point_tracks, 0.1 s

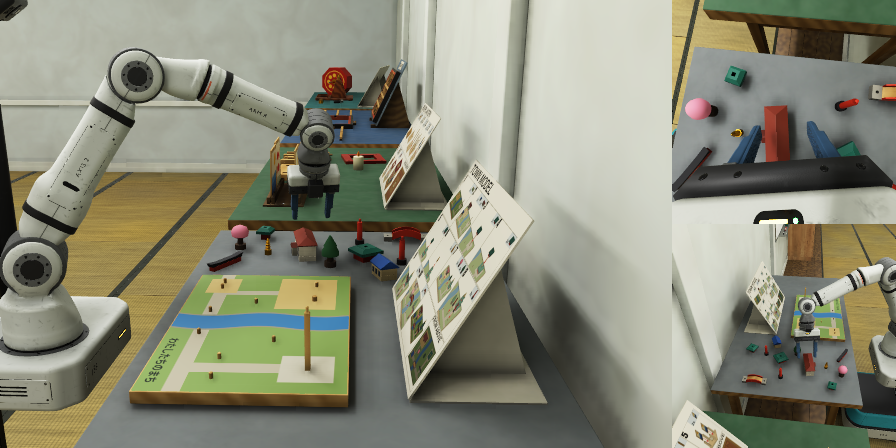R -57 -27 1543, -7 76 65, 98 -5 17, 64. Base. Camera 495, 0 -96 -28
0: (312.9, 169.1, 1.465)
1: (291.9, 212.2, 1.536)
2: (328.3, 210.5, 1.550)
base: (0.000, 0.000, 0.000)

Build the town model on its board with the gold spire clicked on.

0: (307.9, 175.1, 1.449)
1: (287.4, 218.3, 1.521)
2: (324.4, 216.7, 1.533)
